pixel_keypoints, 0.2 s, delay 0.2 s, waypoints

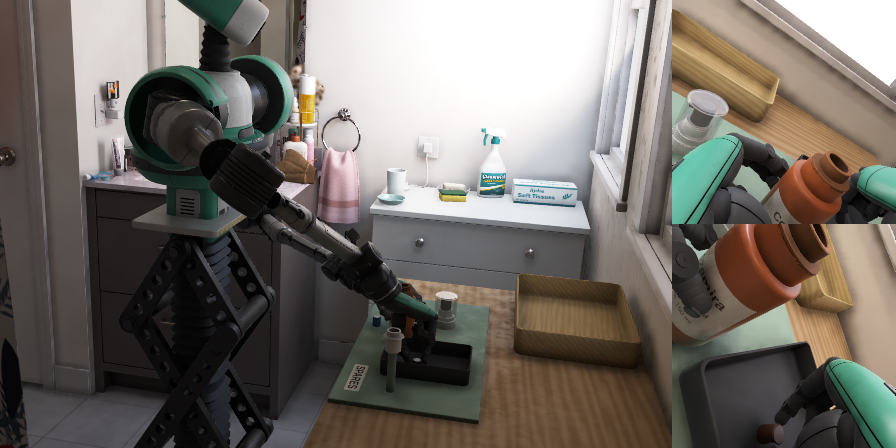R 158 259 1502, 9 99 -5, 93 -7 37, 10, tips 15 28 125, 16 61 126, 6 45 63, -10 42 56, -22 42 51. L 140 190 1621, 16 57 -80, -98 1 -18, 45, tips 15 -15 124, 24 -74 125, 7 -75 125, -10 -43 56, -22 -42 51. Base. Camera 1529, 4 -96 -27

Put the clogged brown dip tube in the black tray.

R575569489570665485594658496t500482500i499521500m500498509r501497506l500498506 L553581500554634501577634499t502456486i497523494m499520494r500500499l501501501 B501500501
